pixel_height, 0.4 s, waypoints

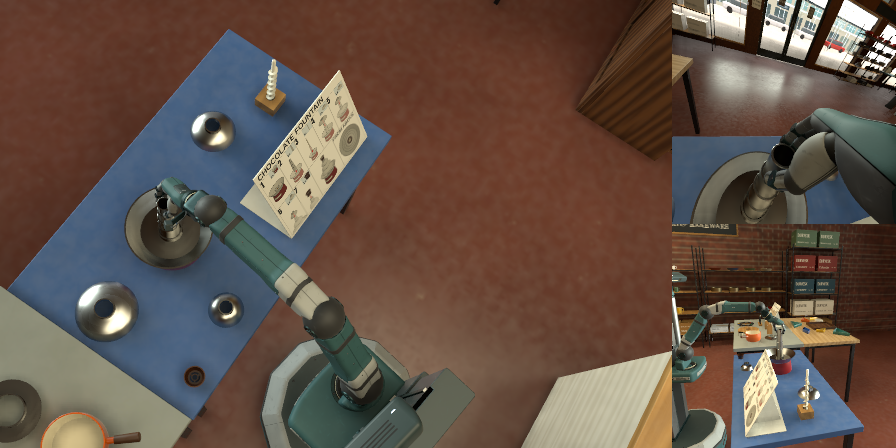R -206 1819 604, -35 93 -14, -38 -1 92, 28, tips 15 22 125, 21 65 125, 3 66 126. Base. Camera 2131, 12 95 30, 99 -13 0

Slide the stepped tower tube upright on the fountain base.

R163205307500500499485t501516496i500491498m501493498
